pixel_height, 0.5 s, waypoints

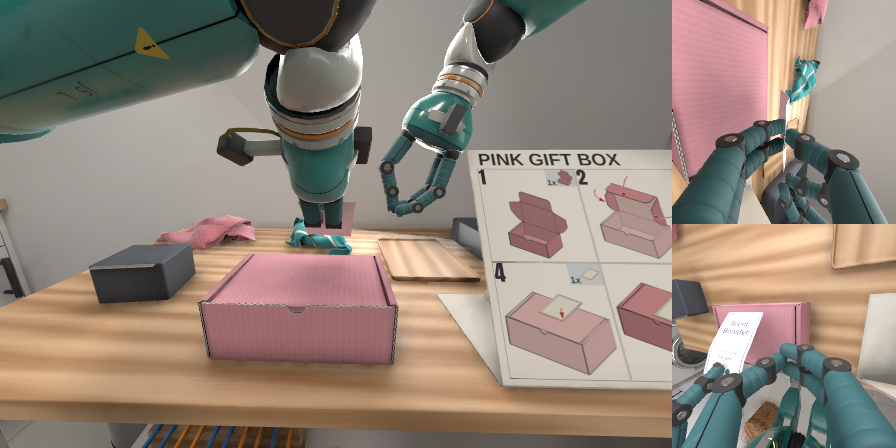R 89 59 338, -41 91 2, 91 41 -2, 0, tips 0 -5 144, 12 4 146, -12 6 145. L -12 54 304, 1 57 82, 3 -82 57, 0, tips 0 8 145, 12 -4 146, -12 -5 146. Base. Head 0 15. Camera 250, 0 26 97, 100 0 0

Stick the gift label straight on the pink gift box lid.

R397202190t500502500i500498499m500500500 L322213182500500500500t500490495i500507496m500505498 B500500500
